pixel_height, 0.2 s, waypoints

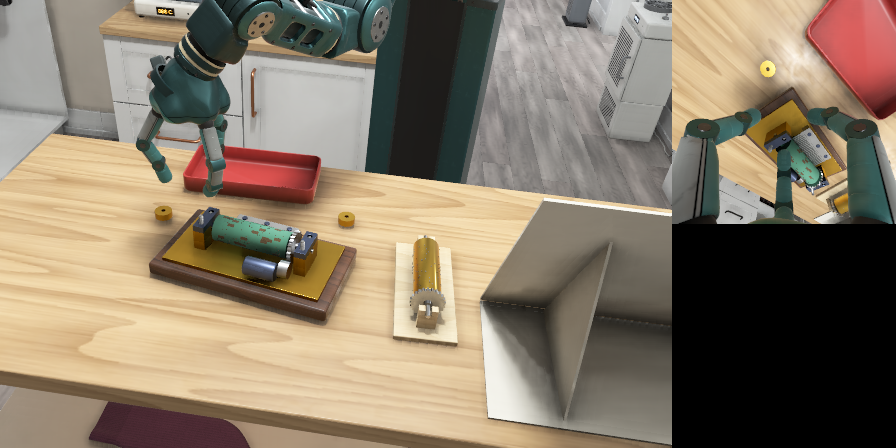R -164 470 745, -1 100 0, 99 1 11, 63, tips 0 -40 153, 34 20 153, -34 20 152. Base. Camera 576, 4 59 81, 100 -6 0

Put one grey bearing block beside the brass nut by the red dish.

R222168127501484499501t500500500i500501500m501500500 B500500500
